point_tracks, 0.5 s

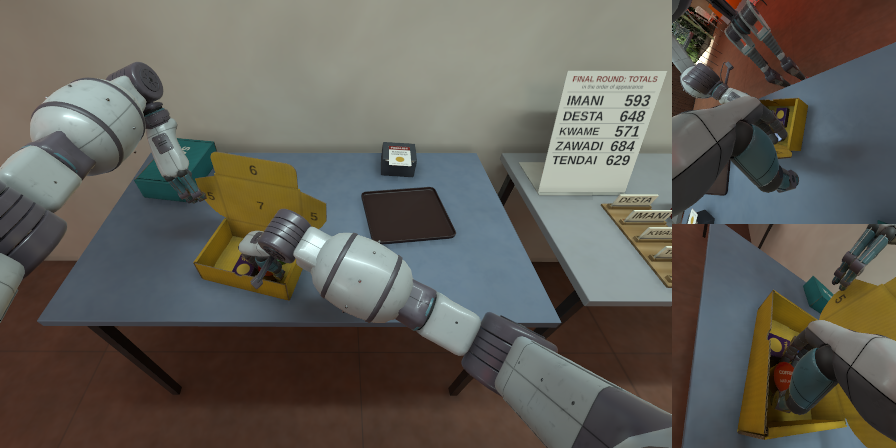R -178 116 853, 11 57 81, -80 -43 42, 50, tips 21 22 153, 30 93 155, 6 92 154. L -385 -105 855, 8 43 90, -47 -78 41, 64, tips 21 -16 153, 30 -101 155, 6 -100 155. Base. Head -10 47. Camera 749, 0 -68 -73
0: (252.8, 243.0, 0.756)
1: (277.0, 273.5, 0.839)
2: (258.1, 260.4, 0.868)
3: (0.021, 0.022, 0.153)
4: (0.030, 0.093, 0.155)
5: (0.006, 0.092, 0.154)
10: (164.3, 155.4, 0.747)
11: (185.1, 172.0, 0.873)
12: (194.1, 195.2, 0.838)
13: (0.021, -0.016, 0.153)
14: (0.030, -0.101, 0.155)
15: (0.006, -0.100, 0.155)
base: (0.000, 0.000, 0.000)
head: (-0.175, 0.821)

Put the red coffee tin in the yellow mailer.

0: (255.1, 248.0, 0.768)
1: (276.5, 275.9, 0.855)
2: (261.7, 265.6, 0.878)
3: (0.023, 0.033, 0.151)
4: (0.029, 0.084, 0.154)
5: (0.006, 0.088, 0.153)
10: (164.2, 155.2, 0.747)
11: (184.9, 171.8, 0.872)
12: (194.0, 195.1, 0.837)
